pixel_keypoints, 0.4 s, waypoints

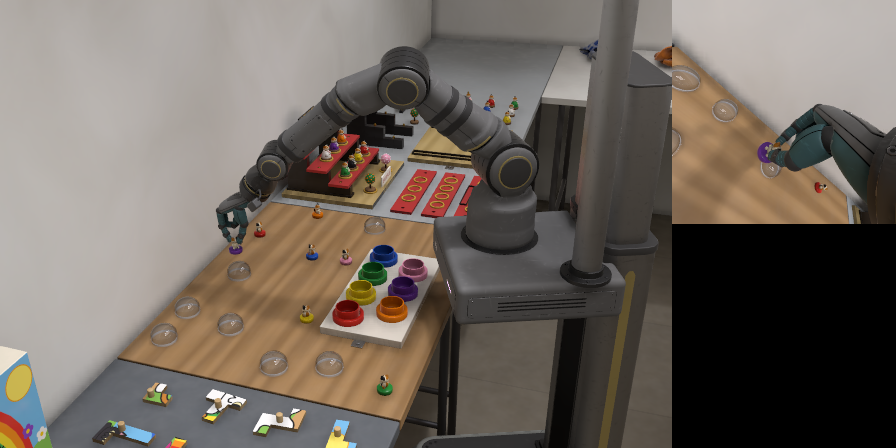R -213 29 1668, 3 88 47, -91 -17 38, 3, tips 13 27 104, 14 50 105, 5 37 59. Base. Camera 936, -3 -88 -46

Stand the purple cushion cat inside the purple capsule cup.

R447443491453524491448519493t500504499i500497499m500500500 B500500500
